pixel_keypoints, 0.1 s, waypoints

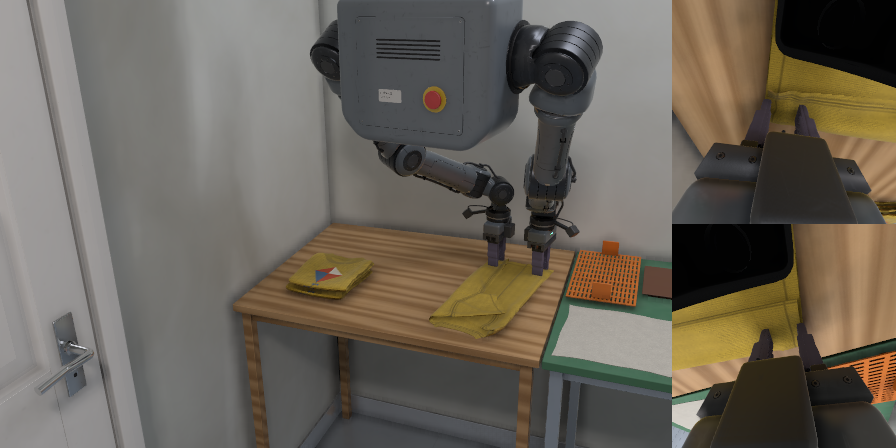R 569 122 1910, 5 93 36, 57 -32 75, 37. L 463 101 1982, 5 93 36, -57 32 -75, 37. Base. Camera 841, -5 -93 -36

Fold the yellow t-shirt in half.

R704505500698569502704560499 L660494500654556502661547499 B500500500
